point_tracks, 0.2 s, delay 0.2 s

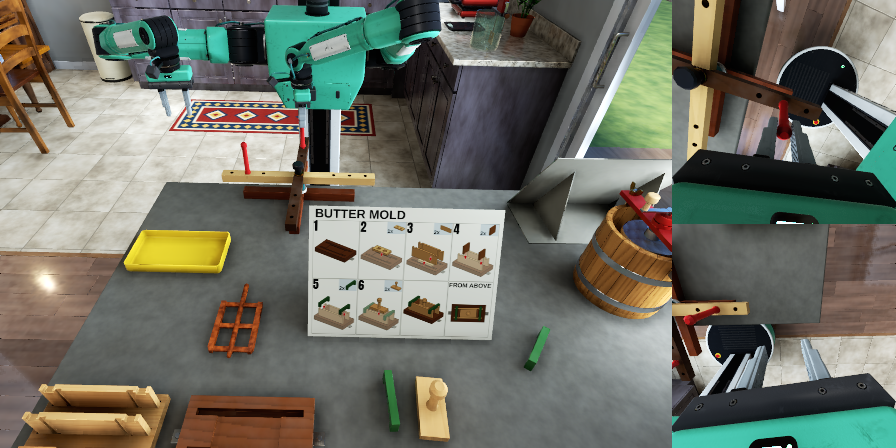R -450 -324 1127, -2 76 66, -99 8 -12, 46. L -111 -336 1295, -3 75 66, -14 -66 74, 18. Base. Camera 787, 2 -76 -65
0: (167.1, 67.3, 1.048)
1: (189.7, 109.4, 1.131)
2: (165.8, 110.3, 1.123)
10: (300.3, 85.0, 1.216)
11: (300.7, 118.1, 1.310)
12: (301.6, 123.6, 1.281)
base: (0.000, 0.000, 0.000)

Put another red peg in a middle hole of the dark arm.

10: (300.6, 87.9, 1.222)
11: (301.0, 120.8, 1.315)
12: (301.8, 126.0, 1.288)
